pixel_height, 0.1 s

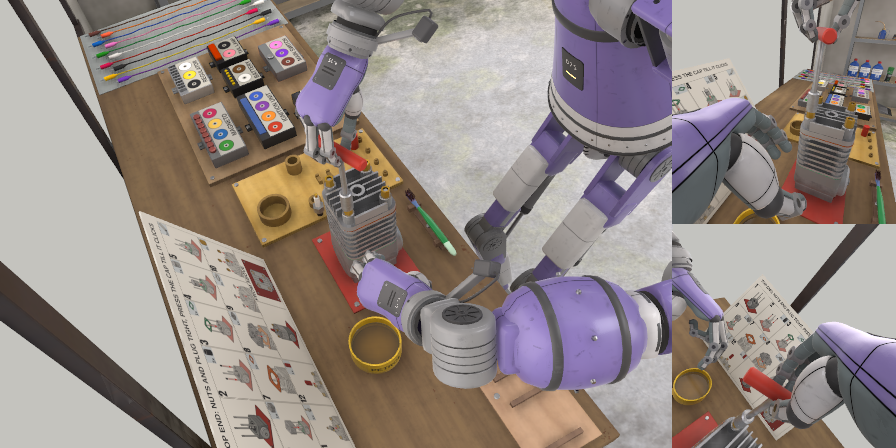R -57 546 530, -2 100 0, -66 -2 -75, 12, tips 15 33 124, 24 60 125, 6 59 126, -10 42 56. L 14 677 406, 15 78 60, 91 13 -40, 49, tips 15 -15 124, 24 -78 126, 6 -79 125, -10 -41 66. Base. Camera 891, -9 80 59, 99 11 0

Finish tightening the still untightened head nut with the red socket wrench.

R338151340500500500488t502517494i499493497m499491496r500500501 L397272213500500500499t500501500m500500500r500500499 B500500500
